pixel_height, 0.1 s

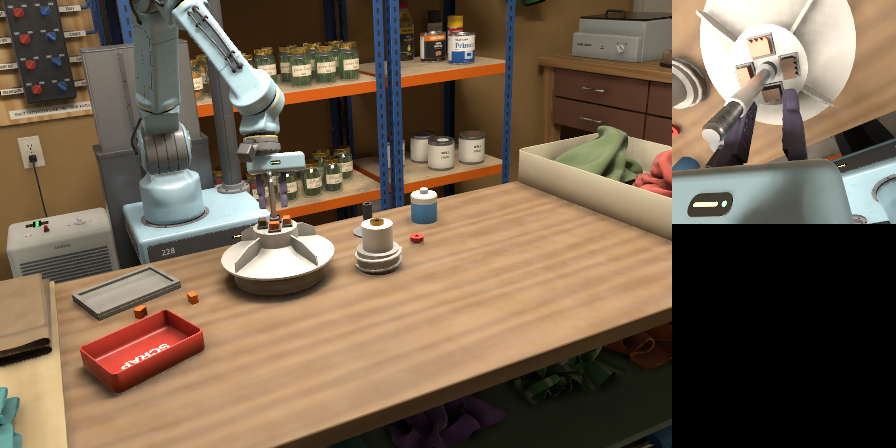R -154 382 1105, 2 94 -34, -100 0 -6, 27. Base. Camera 521, -2 37 93, 100 6 0

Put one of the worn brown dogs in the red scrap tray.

R267208125500500500500 B500500500
